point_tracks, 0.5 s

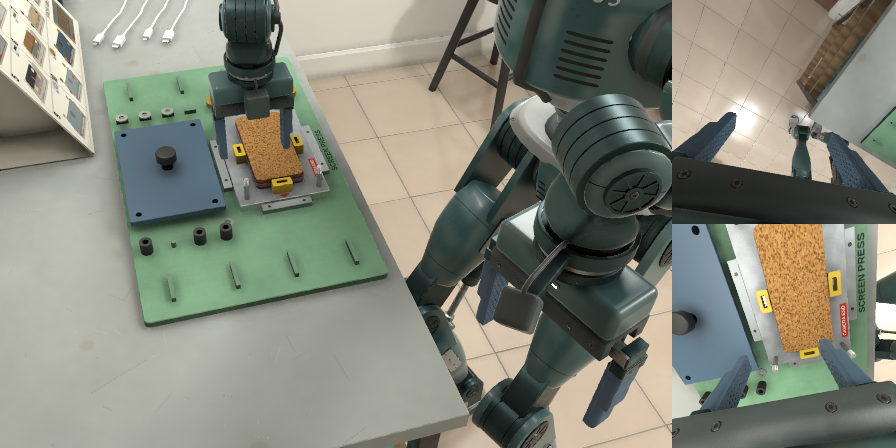R -121 -118 1187, -3 72 69, 96 -19 23, 83. L 166 107 648, -3 72 70, -58 -58 57, 110. Base. Camera 842, 3 -72 -70
0: (249.5, 74.2, 1.104)
1: (218.9, 148.8, 1.176)
2: (287.1, 137.4, 1.199)
10: (576.8, 253.1, 0.564)
11: (485.0, 304.3, 0.685)
12: (602.7, 413.6, 0.611)
base: (0.000, 0.000, 0.000)

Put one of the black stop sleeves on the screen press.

0: (192.3, 127.8, 1.028)
1: (162.7, 203.6, 1.100)
2: (236.7, 190.8, 1.124)
10: (576.8, 253.4, 0.564)
11: (485.0, 304.5, 0.685)
12: (602.7, 413.9, 0.611)
